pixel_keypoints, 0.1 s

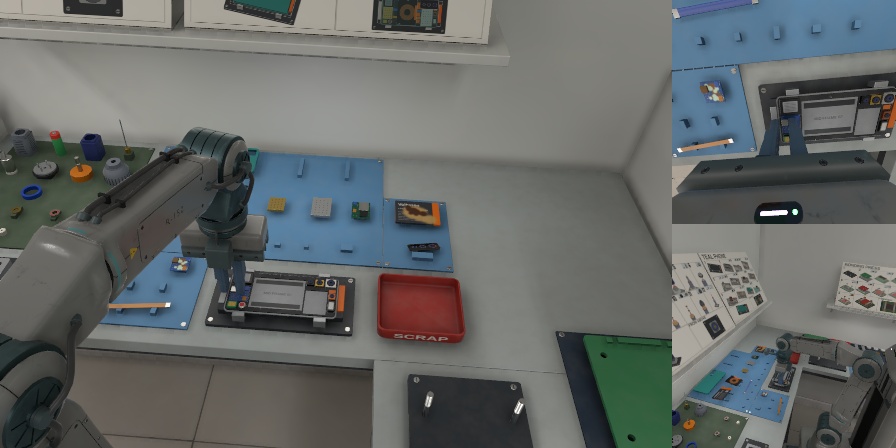R -153 87 835, -2 74 67, 100 6 -3, 12. Base. Camera 666, 3 -74 -67

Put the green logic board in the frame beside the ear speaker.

R392487498387577497412577499 B500500500
